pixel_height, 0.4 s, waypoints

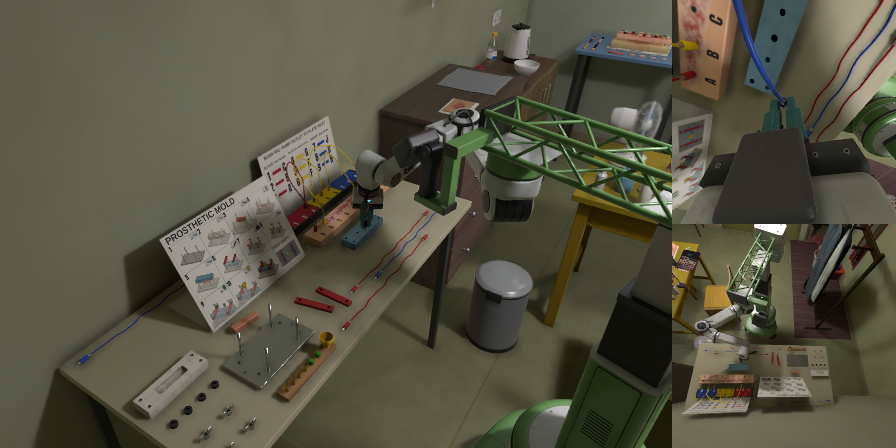R 89 970 1414, -4 99 12, 100 4 0, 11. Base. Camera 1086, 0 57 82, 100 1 0

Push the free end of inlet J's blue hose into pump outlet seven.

R364205142548477504489 B500500500
